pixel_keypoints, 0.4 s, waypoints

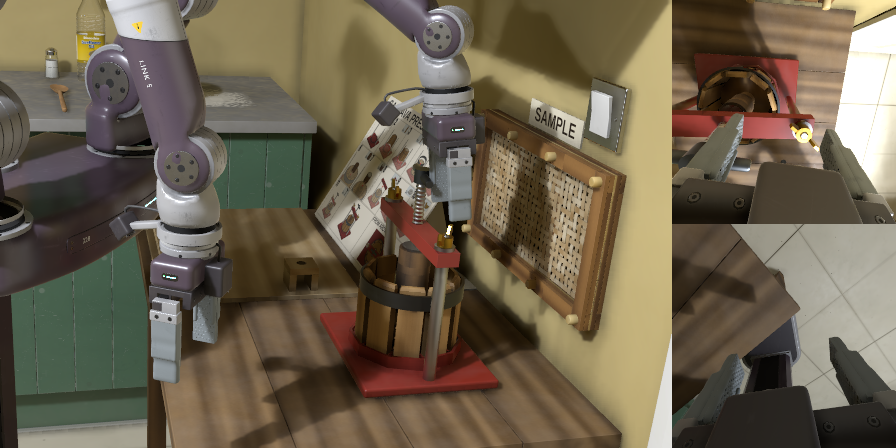R -169 143 1026, -7 94 32, -26 30 -92, 94. L 154 -30 1216, 7 95 30, 14 29 -95, 85. Base. Camera 624, 7 -94 -33

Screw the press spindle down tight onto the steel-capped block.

R352539499 L568325512584468514561443508 B500500500
